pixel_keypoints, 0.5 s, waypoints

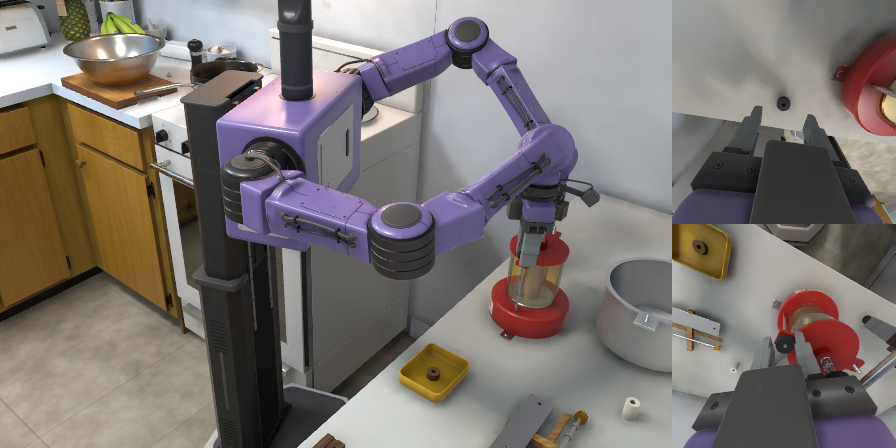R 350 55 1195, 0 86 51, 10 -51 86, 32. L 447 42 1441, 0 86 51, -65 39 -65, 60. Base. Camera 1662, 0 -86 -51

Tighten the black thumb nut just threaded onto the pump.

R698457500702547511674538489 L708456500 B500500500
